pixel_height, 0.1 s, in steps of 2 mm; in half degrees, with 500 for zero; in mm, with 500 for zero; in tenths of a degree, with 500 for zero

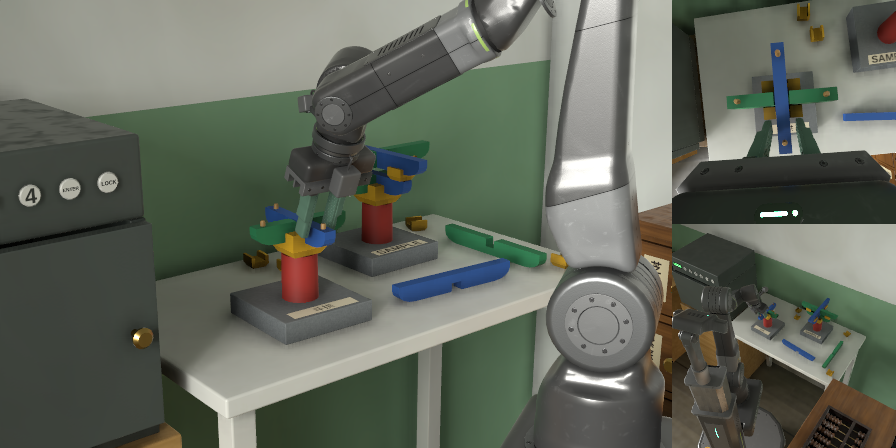R -31 380 1277, -22 93 30, 81 0 59, 33. Base. Camera 1310, 0 28 96, 100 1 0

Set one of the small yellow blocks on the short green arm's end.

R315209475500504500500 B500500500
